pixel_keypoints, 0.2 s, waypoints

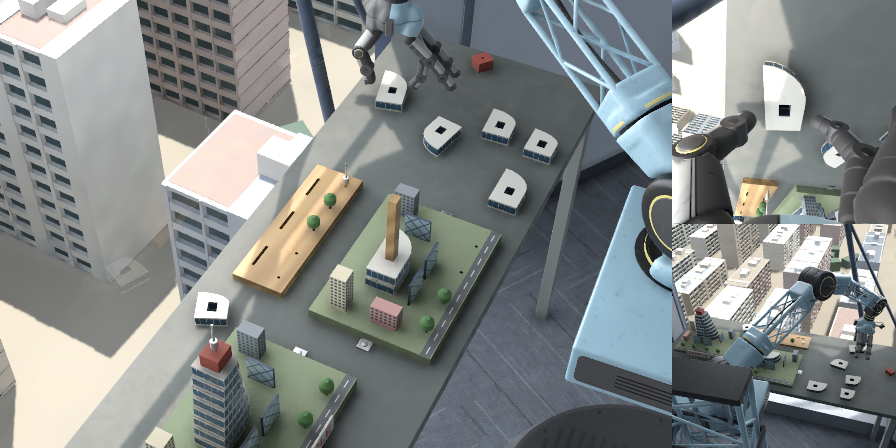R 117 -304 2247, -1 82 57, 97 14 -18, 69, tips 0 -47 176, 30 125 157, 0 45 178, -30 125 157. Base. Camera 1466, 0 -69 -72

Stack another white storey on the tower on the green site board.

R558204502533279502578287501t500500500i500500500r500500500 B500500500
